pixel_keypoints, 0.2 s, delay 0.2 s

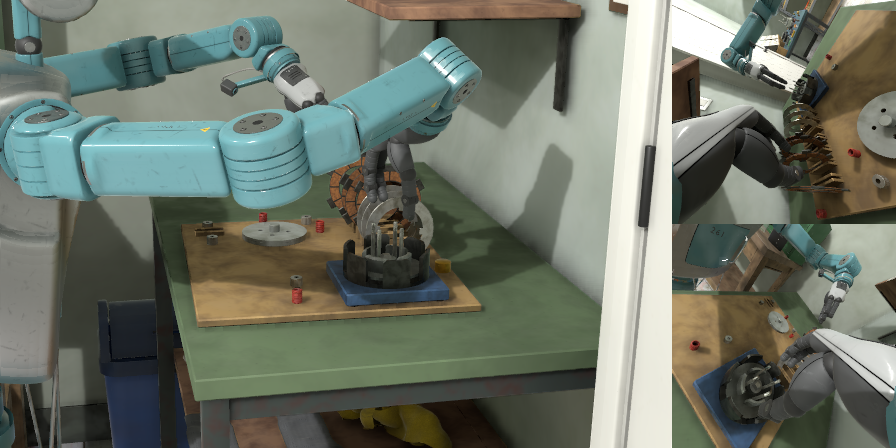R 77 -31 1541, 1 94 33, -47 -29 84, 70, tips 15 4 124, 21 89 125, 4 89 125. L -14 -130 1815, 45 85 27, -42 -7 91, 18, tips 15 -20 124, 15 -63 126, 7 -44 74. Base. Camera 561, 1 -96 -29

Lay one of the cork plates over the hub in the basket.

R568326479575472477559438486t500499500i500500500m500500500 L444299513484388508485390516t501482497i502515495m500500498 B500500500
